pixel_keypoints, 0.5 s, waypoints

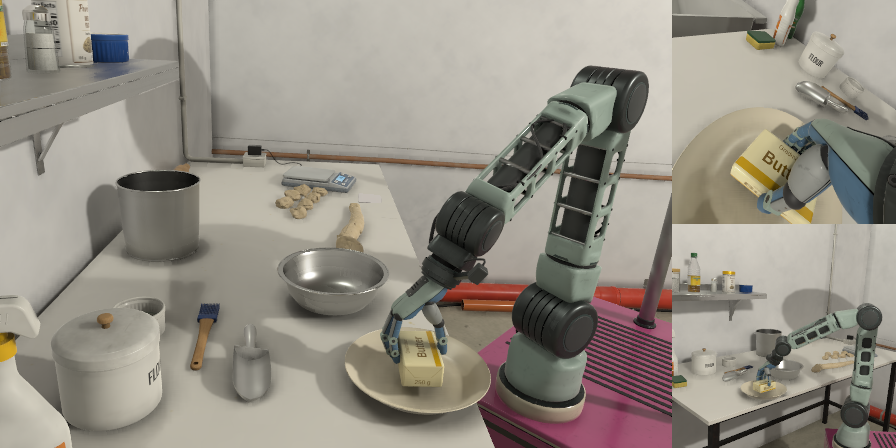R 129 200 863, 14 97 17, -99 15 -2, 58, tips 12 3 105, 17 73 106, 3 73 106, -11 72 102, -23 72 92. Camera 1392, 5 -94 -34

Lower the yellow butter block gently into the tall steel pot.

R553477504577587502536591506t500528497i500483499m500492499r500496500l500500500
